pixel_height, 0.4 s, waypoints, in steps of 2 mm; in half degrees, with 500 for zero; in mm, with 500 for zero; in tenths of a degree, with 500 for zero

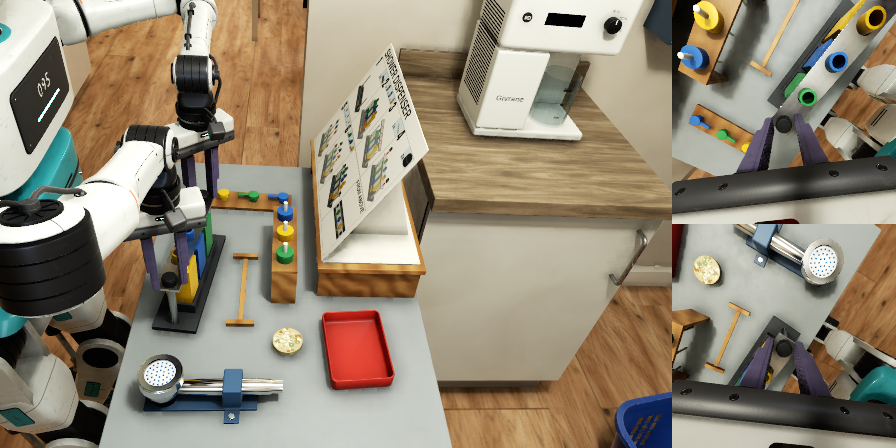R -212 686 623, 0 100 0, -92 0 -39, 34. L -200 687 853, 0 100 0, -73 0 -68, 34. Base. Camera 1638, 7 65 75, 100 -10 0

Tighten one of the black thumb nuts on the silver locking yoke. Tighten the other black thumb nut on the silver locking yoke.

R168277476500398500500 L201193476500398500500 B500500500
